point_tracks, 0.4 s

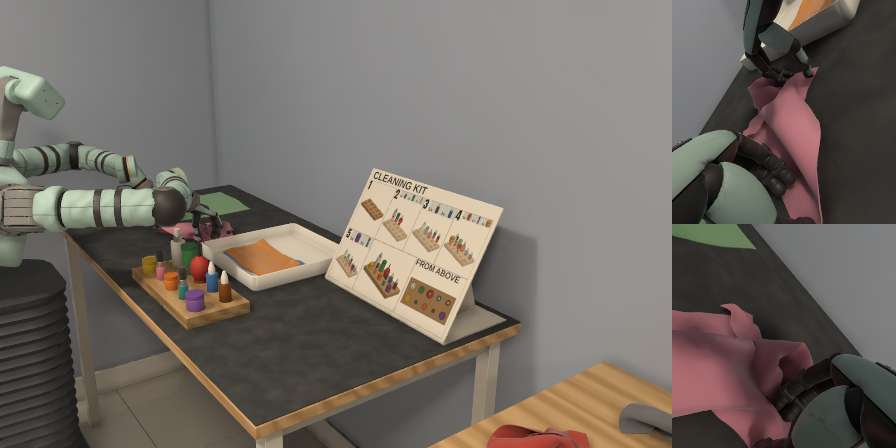R -373 37 1922, 0 95 31, 79 -19 58, 26, tips 13 20 105, 18 59 105, 4 58 105. L -517 9 2002, 0 95 32, -100 1 -4, 30, tips 13 -18 104, 17 -61 105, 4 -61 106. Base. Camera 1461, 0 -95 -32
0: (203.3, 195.7, 1.885)
1: (198.5, 237.3, 1.909)
2: (213.0, 234.1, 1.935)
3: (0.013, 0.020, 0.105)
4: (0.018, 0.059, 0.105)
5: (0.004, 0.058, 0.105)
10: (159.8, 187.7, 1.964)
11: (154.6, 226.2, 2.001)
12: (171.5, 226.1, 2.003)
13: (0.013, -0.018, 0.104)
14: (0.017, -0.061, 0.105)
15: (0.004, -0.061, 0.106)
base: (0.000, 0.000, 0.000)

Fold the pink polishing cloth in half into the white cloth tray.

0: (203.3, 196.6, 1.886)
1: (198.5, 238.1, 1.910)
2: (213.0, 234.9, 1.937)
3: (0.013, 0.020, 0.104)
4: (0.018, 0.059, 0.106)
10: (159.8, 188.2, 1.964)
11: (154.6, 226.7, 2.001)
12: (171.5, 226.6, 2.003)
14: (0.018, -0.061, 0.105)
